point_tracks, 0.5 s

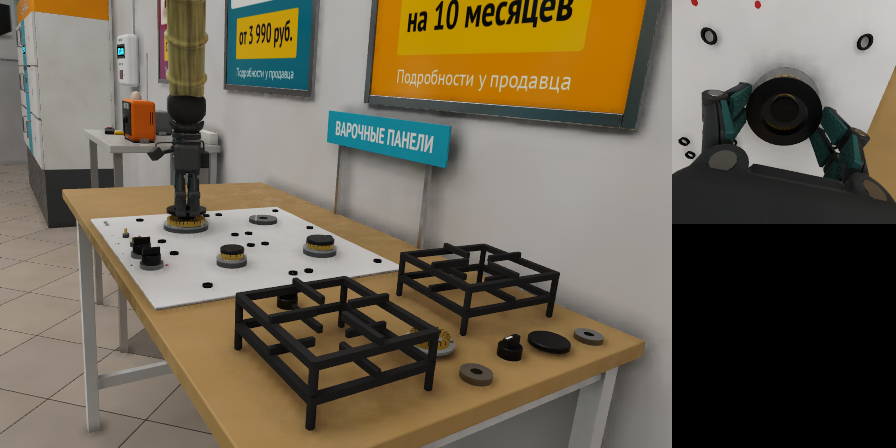R -350 -41 1235, -7 97 24, -31 -25 92, 86. Base. Camera 344, 7 -97 -24
0: (185.8, 154.5, 1.206)
1: (187.0, 210.9, 1.187)
2: (184.6, 200.8, 1.284)
base: (0.000, 0.000, 0.000)

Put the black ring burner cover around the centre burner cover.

0: (185.5, 156.6, 1.208)
1: (186.5, 212.5, 1.193)
2: (184.4, 203.2, 1.282)
